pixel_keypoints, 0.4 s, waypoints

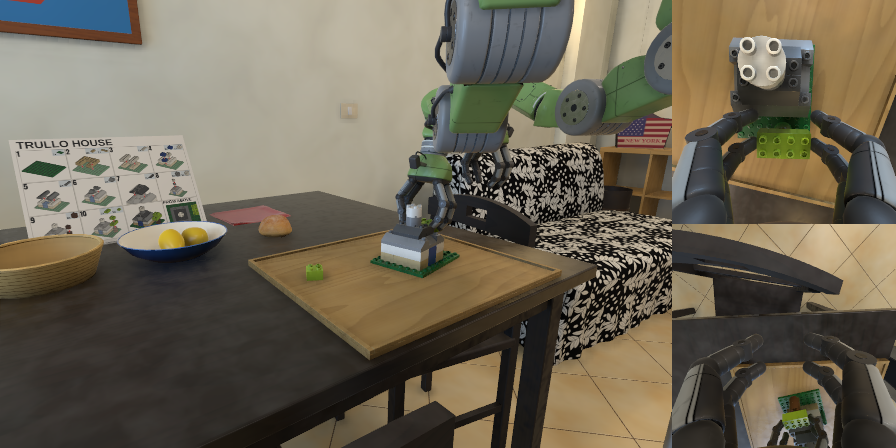R 389 -114 1005, 1 97 25, 54 21 -81, 45, tips 18 -30 146, 18 30 147, -18 30 146, -18 -30 147. L 193 -6 867, -16 98 8, -74 -17 65, 57, tips 19 37 147, 18 -37 147, -18 -37 146, -18 38 147. Base. Camera 303, -1 -97 -26

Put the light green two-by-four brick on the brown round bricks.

R651364500637432497656436503t500500500i500500500m500500500r500500500 L593419501568494503601502498t500500500i500500500m500513498r500486498
